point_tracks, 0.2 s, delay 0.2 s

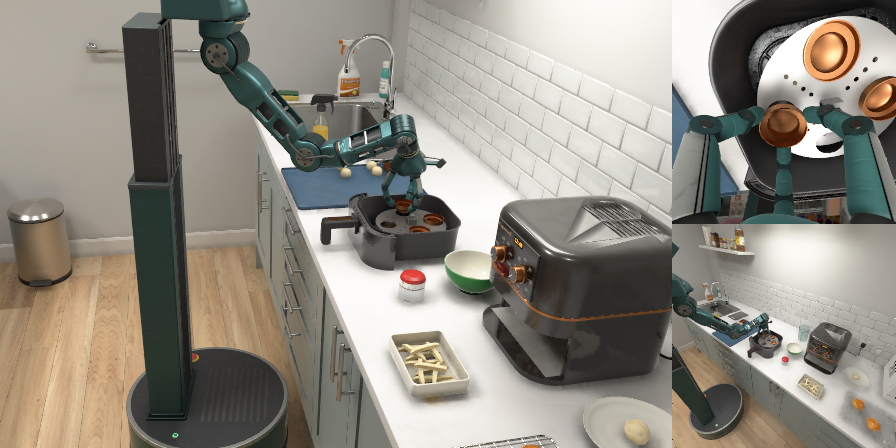R 192 -61 1922, -5 90 44, -45 37 -81, 50, tips 0 -34 152, 28 16 152, -29 17 152. Base. Camera 878, 5 -90 -44
0: (407.7, 161.2, 1.869)
1: (407.9, 197.1, 1.950)
2: (398.7, 205.7, 1.893)
3: (0.000, -0.034, 0.152)
4: (0.028, 0.016, 0.152)
5: (-0.029, 0.017, 0.152)
base: (0.000, 0.000, 0.000)

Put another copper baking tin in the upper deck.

0: (407.2, 162.8, 1.873)
1: (406.7, 199.5, 1.947)
2: (399.5, 206.2, 1.903)
3: (0.000, -0.027, 0.150)
4: (0.019, 0.011, 0.149)
5: (-0.019, 0.011, 0.149)
